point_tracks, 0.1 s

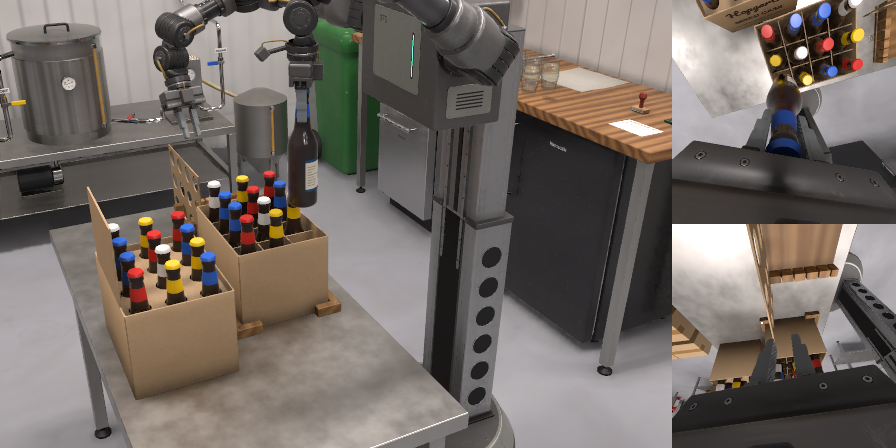R -393 -248 2050, 26 96 7, 82 -25 52, 22. L -72 -239 1627, -1 90 44, 4 -44 90, 33. Base. Camera 988, 0 -90 -44
0: (179.0, 89.0, 2.042)
1: (183.8, 133.5, 2.039)
2: (197.9, 130.6, 2.061)
10: (301.0, 57.3, 1.574)
11: (302.7, 108.8, 1.651)
12: (300.7, 116.3, 1.603)
base: (0.000, 0.000, 0.000)

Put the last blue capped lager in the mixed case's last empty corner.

0: (173.1, 93.8, 2.079)
1: (175.9, 137.2, 2.070)
2: (190.6, 134.7, 2.088)
10: (301.1, 75.5, 1.592)
11: (302.8, 126.3, 1.664)
12: (301.2, 132.8, 1.625)
